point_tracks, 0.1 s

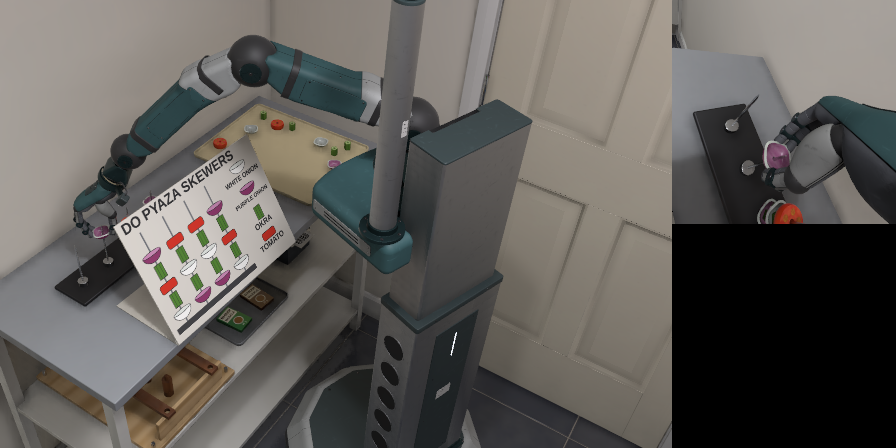R -539 15 1795, 6 75 66, -100 2 7, 32, tips 15 21 124, 21 68 126, 4 68 125. Base. Camera 1345, 5 -75 -66
0: (84.9, 188.6, 1.717)
1: (110.4, 229.3, 1.794)
2: (88.0, 229.9, 1.797)
3: (0.015, 0.021, 0.124)
4: (0.021, 0.068, 0.126)
5: (0.004, 0.068, 0.125)
base: (0.000, 0.000, 0.000)

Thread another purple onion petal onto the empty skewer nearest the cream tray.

0: (84.1, 196.5, 1.731)
1: (108.1, 236.3, 1.808)
2: (92.3, 237.1, 1.812)
3: (0.015, 0.030, 0.122)
4: (0.021, 0.060, 0.124)
5: (0.004, 0.066, 0.125)
